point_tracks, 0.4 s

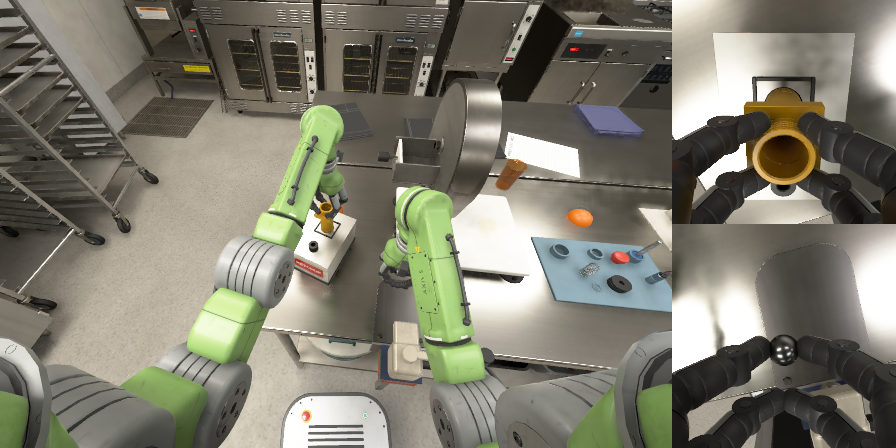R 151 131 661, 0 60 80, 94 26 -20, 13, tips 18 -14 146, 18 15 146, -18 5 146, -18 -6 146. L -27 -44 740, 1 60 80, 88 38 -29, 15, tips 19 15 146, 18 -16 146, -18 -15 146, -18 15 146. Base. Head 0 53. Camera 773, 0 -60 -80
0: (406.3, 250.7, 0.565)
1: (389.3, 274.0, 0.664)
2: (402.7, 278.1, 0.657)
3: (0.018, -0.014, 0.146)
4: (0.018, 0.015, 0.146)
5: (-0.018, 0.005, 0.146)
6: (-0.018, -0.006, 0.146)
10: (323.3, 174.8, 0.643)
11: (330.9, 209.3, 0.734)
12: (319.8, 204.7, 0.745)
13: (0.019, 0.015, 0.146)
14: (0.018, -0.016, 0.146)
15: (-0.018, -0.015, 0.146)
16: (-0.018, 0.015, 0.146)
base: (0.000, 0.000, 0.000)
head: (-0.009, 0.921)

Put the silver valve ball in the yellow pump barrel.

0: (406.3, 250.6, 0.565)
1: (391.9, 274.8, 0.663)
2: (400.1, 277.2, 0.659)
3: (0.018, -0.003, 0.142)
4: (0.018, -0.003, 0.138)
5: (-0.018, -0.009, 0.139)
6: (-0.018, 0.009, 0.139)
10: (323.4, 175.4, 0.644)
11: (328.7, 208.8, 0.738)
12: (322.2, 206.1, 0.744)
13: (0.019, 0.005, 0.142)
14: (0.019, -0.001, 0.140)
15: (-0.017, -0.001, 0.140)
16: (-0.017, 0.000, 0.139)
